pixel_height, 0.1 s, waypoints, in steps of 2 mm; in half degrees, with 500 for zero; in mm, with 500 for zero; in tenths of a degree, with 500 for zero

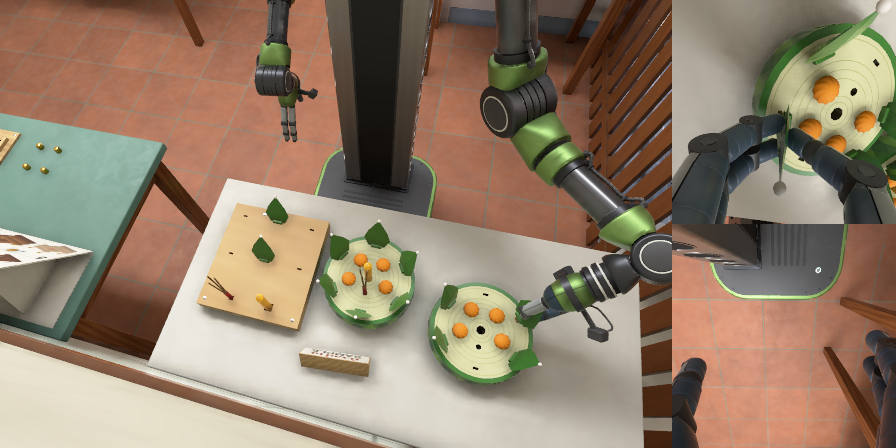R -209 971 821, 0 100 1, -16 1 -99, 126, tips 0 -75 146, 12 74 147, -12 74 147. L 302 816 182, -30 95 -7, -92 -31 -25, 0, tips 0 9 145, 12 -7 146, -12 -8 146. Base. Camera 1713, -8 90 43, 100 9 0

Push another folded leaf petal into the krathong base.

R294116371499500500500i500500500m500500500 L527314440499500501501t500477488i500521488m500523487 B499500500
